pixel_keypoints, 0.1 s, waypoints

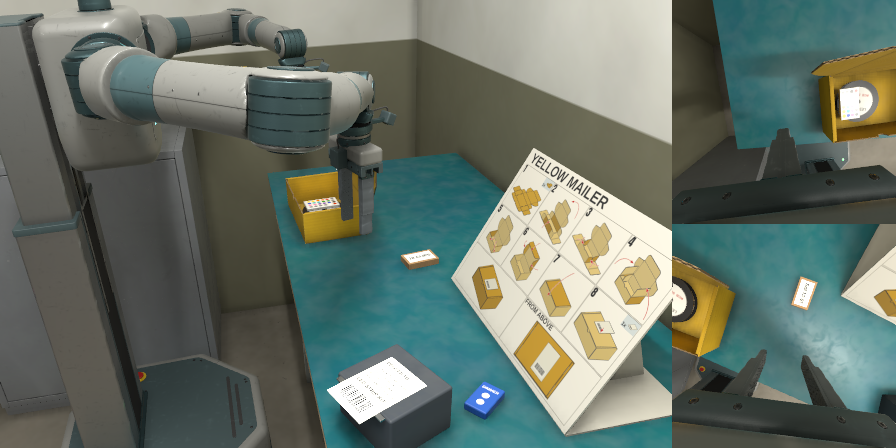R 41 -7 1127, 4 90 44, 47 37 -80, 64. L -106 -234 1568, 4 90 43, 25 41 -88, 0. Base. Camera 612, -5 -90 -44

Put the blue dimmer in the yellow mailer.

R547439405534517410562543407 L458310499462375500461372500 B500500500
